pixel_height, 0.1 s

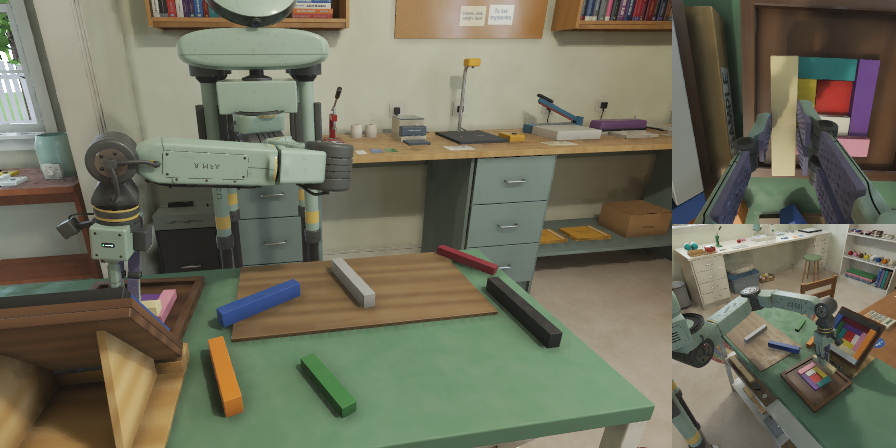R -368 369 587, -14 99 -1, -13 -1 99, 24. Camera 450, 0 37 93, 100 1 0

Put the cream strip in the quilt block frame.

R119300077499503500494
